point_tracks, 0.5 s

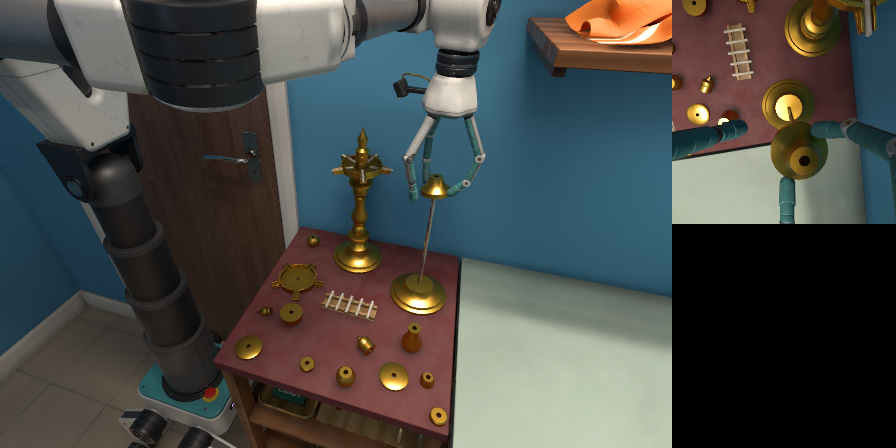R 180 -67 649, 1 79 61, 84 -33 42, 63, tips 0 -45 200, 33 16 200, -25 18 198. Camera 638, -1 -80 -60
0: (443.8, 124.5, 0.576)
1: (415.4, 193.4, 0.632)
2: (447.7, 180.6, 0.667)
3: (0.000, -0.045, 0.200)
4: (0.033, 0.016, 0.200)
5: (-0.025, 0.018, 0.198)

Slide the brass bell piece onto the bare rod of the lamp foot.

0: (442.5, 124.5, 0.578)
1: (415.0, 192.9, 0.634)
2: (445.7, 180.8, 0.668)
3: (0.000, -0.045, 0.199)
4: (0.028, 0.016, 0.200)
5: (-0.028, 0.015, 0.200)
